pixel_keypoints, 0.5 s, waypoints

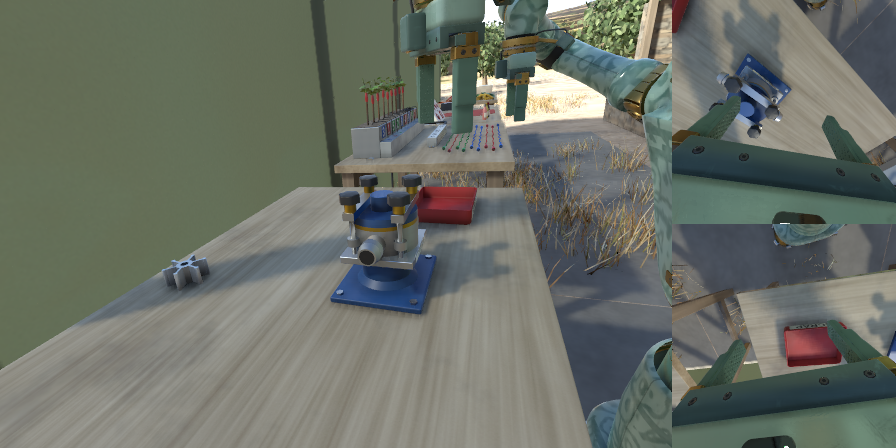R 407 -253 796, 11 93 36, -28 38 -88, 110. L 130 -131 431, 10 92 37, 8 36 -93, 110. Base. Camera 309, -11 -93 -36

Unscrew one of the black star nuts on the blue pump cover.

R681247500 L605172500 B525482500
